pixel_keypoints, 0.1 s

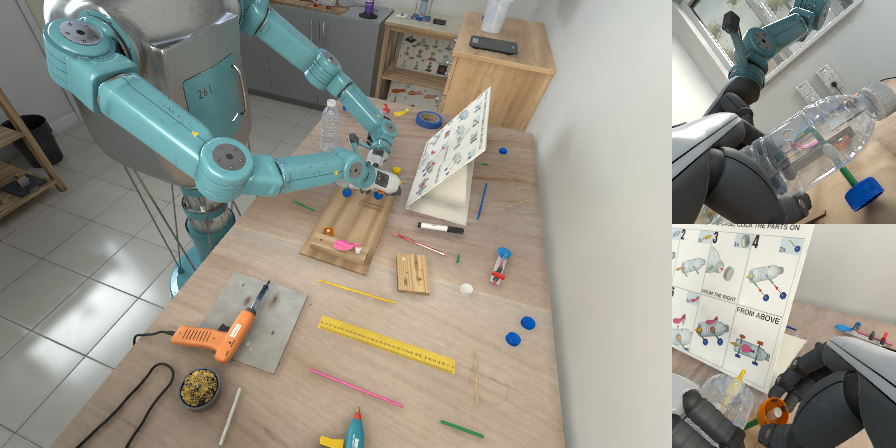R 132 -103 963, 2 12 99, 97 22 -5, 22, tips 15 28 124, 24 65 125, 6 64 125. L 88 -106 1036, -27 95 13, 5 -12 99, 14, tips 20 -31 122, 21 -64 123, 4 -58 123. Base. Camera 1471, 7 -69 -72

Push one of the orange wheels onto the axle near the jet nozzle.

R550429499541443499549446500t504529489i497485495m500486494 L538391501527447494527448508t503480493i499518494m500501499
